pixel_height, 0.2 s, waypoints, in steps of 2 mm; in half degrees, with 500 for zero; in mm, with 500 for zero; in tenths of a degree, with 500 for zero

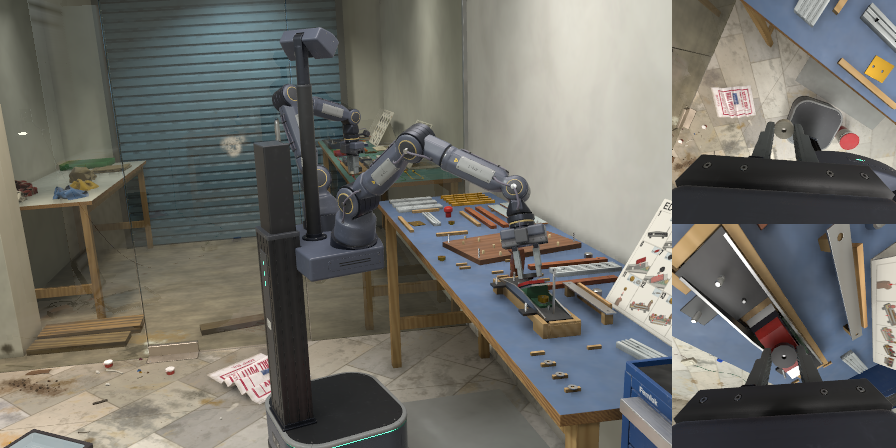R 465 544 1560, 5 91 -42, 91 -21 -36, 35. L 48 425 2674, 1 100 1, 58 0 -81, 26. Base. Camera 1499, -1 24 97, 100 6 0

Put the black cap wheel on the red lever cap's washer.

R529273477503554475494 L353169537500500500474 B500500500
